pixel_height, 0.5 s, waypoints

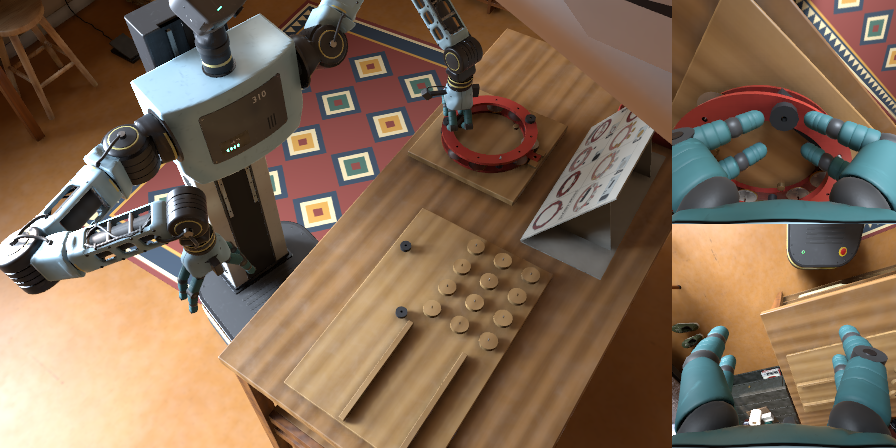R -305 1034 620, 0 100 0, 78 0 62, 112, tips 19 -66 131, 19 66 131, -19 66 131, -19 -66 131. L 219 1193 1158, -1 100 -1, -7 1 100, 34, tips 19 25 109, 19 -25 110, -19 -25 109, -19 25 110. Base. Camera 1248, -6 81 58, 100 7 0

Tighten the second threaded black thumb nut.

R216280214500500499500t500500500r500500500 L448119055500351500501t500501500i500500500m500500500r500501500 B500501500
